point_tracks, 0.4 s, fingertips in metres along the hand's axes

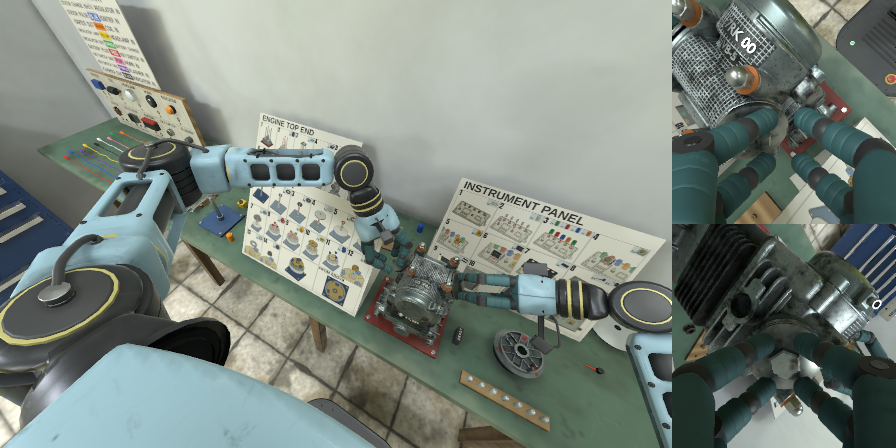R 260 123 492, -73 4 69, -68 -14 -72, 12, tips 19 -14 131, 19 14 131, -19 15 131, -19 -14 131. L 118 76 533, 41 79 47, -90 42 7, 10, tips 19 14 131, 19 -12 130, -19 -14 131, -19 14 131. Base. Head 31 49. Camera 1465, 0 -66 -75
0: (545.3, 294.9, 0.410)
1: (468.5, 285.0, 0.504)
2: (463.6, 285.6, 0.481)
3 thumb: (0.019, -0.014, 0.131)
4 index: (0.019, 0.014, 0.131)
5 middle: (-0.019, 0.015, 0.131)
6 ring: (-0.019, -0.014, 0.131)
10: (371.0, 213.2, 0.477)
11: (383.5, 261.1, 0.534)
12: (396.3, 255.3, 0.532)
13 thumb: (0.019, 0.014, 0.131)
14 index: (0.019, -0.012, 0.130)
15 middle: (-0.019, -0.014, 0.131)
16 ring: (-0.019, 0.014, 0.131)
base: (0.000, 0.000, 0.000)
head: (0.548, 0.850)

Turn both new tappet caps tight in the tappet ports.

0: (542.2, 294.3, 0.413)
1: (465.3, 292.2, 0.499)
2: (462.7, 278.1, 0.491)
3 thumb: (0.019, -0.015, 0.132)
5 middle: (-0.019, 0.014, 0.131)
6 ring: (-0.019, -0.014, 0.132)
10: (363.6, 219.6, 0.497)
11: (374.6, 265.9, 0.554)
12: (390.1, 259.0, 0.552)
14 index: (0.019, -0.019, 0.133)
base: (0.000, 0.000, 0.001)
